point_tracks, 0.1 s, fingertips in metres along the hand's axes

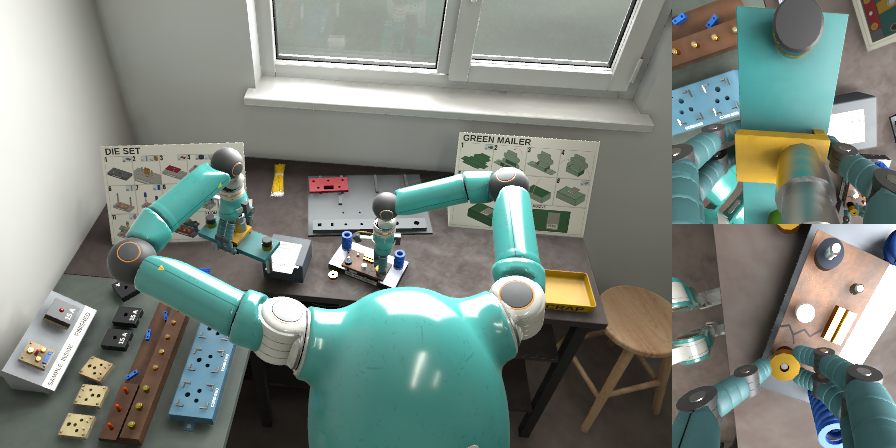R 127 125 1555, -1 73 69, 4 -69 72, 17, tips 0 -19 145, 12 16 146, -12 15 147. L -246 33 1389, -1 72 70, 44 -62 65, 65, tips 0 41 145, 12 -41 146, -12 -41 146. Base. Camera 1979, 1 -72 -69
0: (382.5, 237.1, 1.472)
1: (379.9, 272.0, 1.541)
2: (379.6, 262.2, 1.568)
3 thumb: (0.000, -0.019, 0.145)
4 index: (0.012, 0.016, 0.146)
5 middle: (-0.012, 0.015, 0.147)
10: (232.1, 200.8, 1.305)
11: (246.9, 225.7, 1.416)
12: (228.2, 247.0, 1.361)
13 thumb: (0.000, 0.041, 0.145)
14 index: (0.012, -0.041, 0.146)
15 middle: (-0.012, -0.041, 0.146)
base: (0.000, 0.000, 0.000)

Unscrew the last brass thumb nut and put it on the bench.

0: (383.0, 237.2, 1.470)
1: (382.1, 270.0, 1.545)
2: (378.2, 264.7, 1.560)
3 thumb: (0.000, -0.005, 0.139)
4 index: (0.012, 0.003, 0.141)
5 middle: (-0.012, 0.002, 0.142)
10: (231.9, 199.5, 1.301)
11: (245.2, 226.3, 1.408)
12: (229.7, 243.9, 1.362)
13 thumb: (0.000, -0.006, 0.126)
14 index: (0.012, -0.001, 0.135)
15 middle: (-0.012, 0.000, 0.134)
